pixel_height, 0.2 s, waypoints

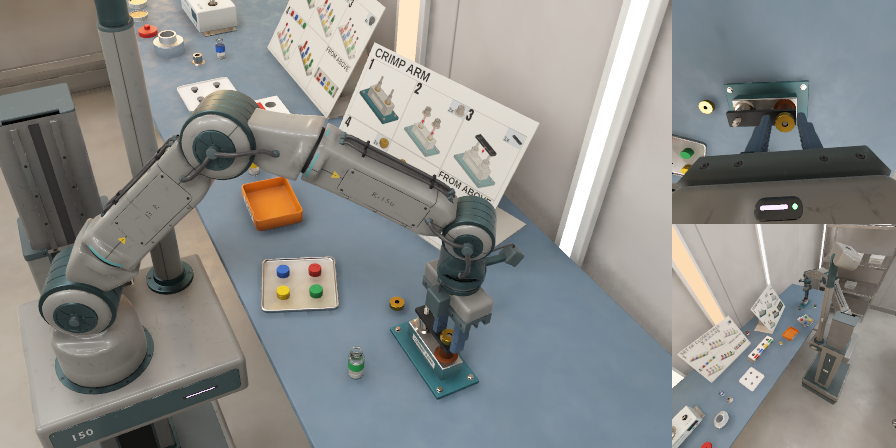R 180 839 707, -1 100 1, 46 1 -89, 36. Base. Camera 929, 0 65 76, 100 0 0

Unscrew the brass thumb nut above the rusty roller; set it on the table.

R448334091499551500464 B500500500
